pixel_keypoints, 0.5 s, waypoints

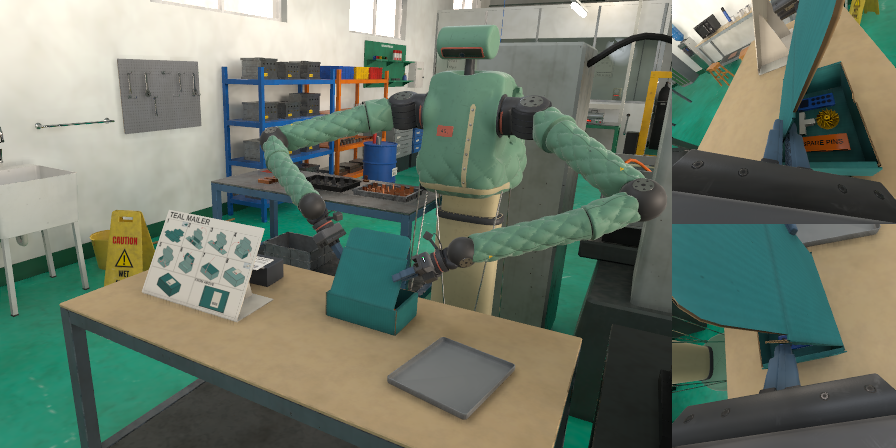R 29 120 1653, 51 86 -5, -53 27 -81, 0. L 183 163 1512, -86 39 32, 46 36 81, 6. Base. Camera 745, 2 -96 -29

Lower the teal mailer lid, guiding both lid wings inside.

R493513506512559511507564507 L600565519562586509561583514 B500500500
